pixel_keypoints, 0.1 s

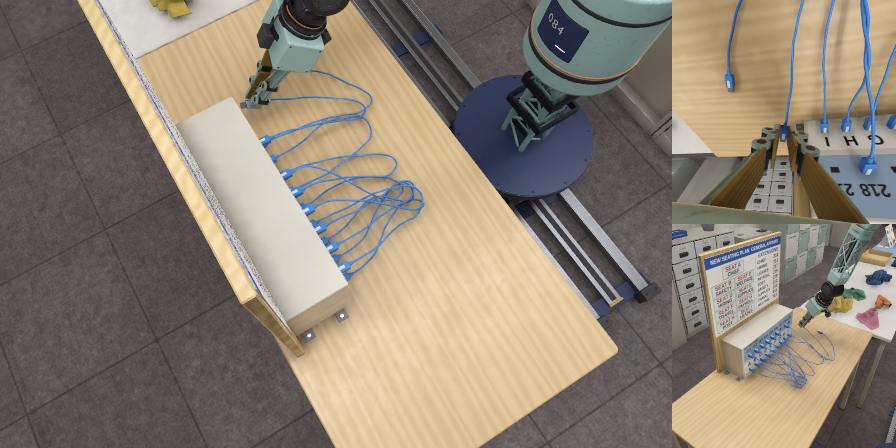R -180 -287 1154, -47 40 79, 24 92 -32, 15. Camera 1093, -2 -33 -94

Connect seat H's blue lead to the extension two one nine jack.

R443257476422309473425319477
